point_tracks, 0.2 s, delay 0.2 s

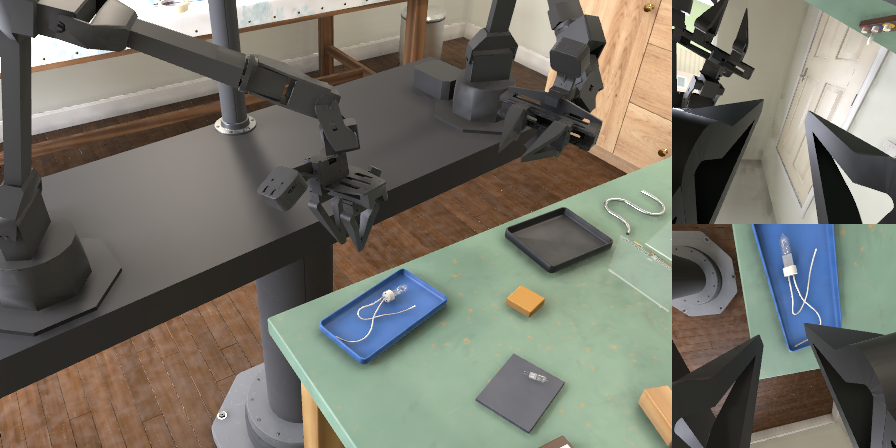R 18 23 855, 16 87 46, 66 25 -71, 34. L 252 -106 858, -68 54 -50, 73 44 -51, 34. Camera 650, 0 -80 -60
0: (334.0, 161.1, 0.800)
1: (335.3, 234.5, 0.874)
2: (361.2, 245.0, 0.836)
10: (556.3, 109.3, 0.918)
11: (531.4, 155.0, 0.844)
12: (497.4, 140.4, 0.872)

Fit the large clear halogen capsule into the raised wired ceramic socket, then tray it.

done
